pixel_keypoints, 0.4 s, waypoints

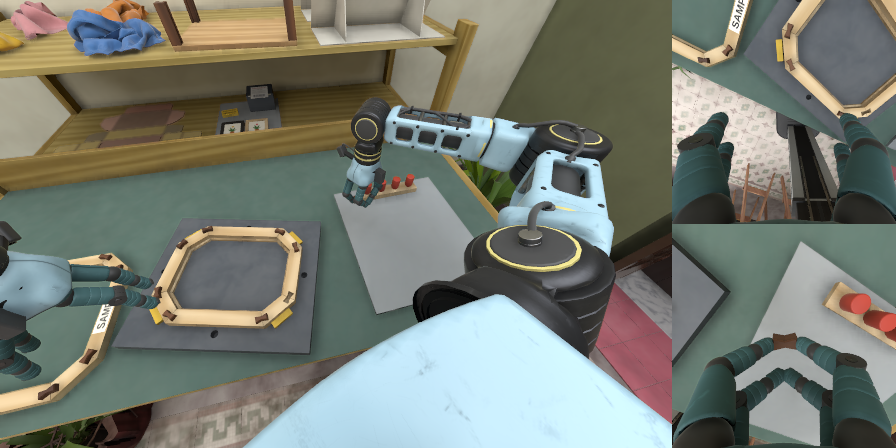R 69 -67 642, 0 61 79, 72 -55 43, 19, tips 18 -16 130, 19 19 131, -19 6 127, -19 -5 127. L -321 129 312, 0 62 78, 78 -49 39, 112, tips 19 66 131, 19 -66 131, -19 -66 131, -19 66 131. Base. Head -39 52. Camera 1428, 0 -62 -79

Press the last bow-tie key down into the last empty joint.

R482475327483531356488521352t500514495i500475489m500489494r500510494 L153586500 B500500500
